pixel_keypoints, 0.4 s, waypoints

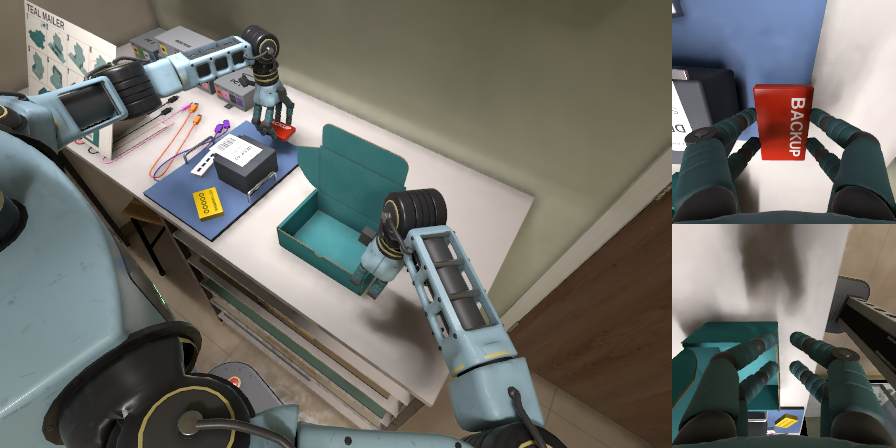R 66 100 675, -18 52 84, -57 64 -52, 12, tips 19 -14 131, 19 14 131, -19 14 131, -19 -14 131. L -165 -269 991, 3 63 78, 50 -68 53, 50, tips 19 32 131, 19 -34 131, -19 -34 131, -19 33 131. Base. Camera 1591, 3 -61 -80

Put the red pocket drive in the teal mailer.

R554534500538571498531586502t500501500i500500500m500500500r500500500 L420295384433351397427371397t500489498i500517496m500517496r500484496 B500500500
